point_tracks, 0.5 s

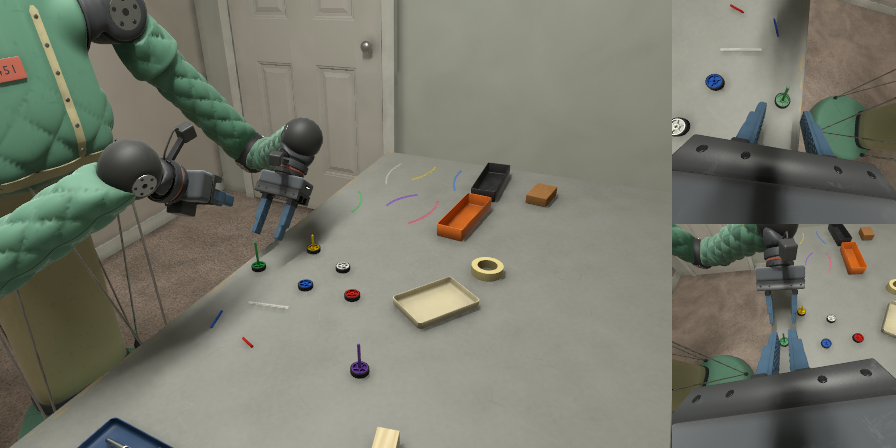R -203 -43 957, 45 17 88, 89 5 -46, 13. L -139 14 1108, -32 94 -13, -83 -22 51, 48. Camera 1376, -6 -88 -47
0: (173.1, 183.1, 0.852)
1: (213.8, 198.5, 0.965)
2: (228.5, 199.0, 0.949)
10: (287.0, 176.1, 1.124)
11: (254.9, 226.3, 1.125)
12: (280.4, 233.7, 1.091)

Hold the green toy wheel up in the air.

10: (280.6, 196.0, 1.119)
11: (248.4, 246.4, 1.121)
12: (273.9, 254.6, 1.086)
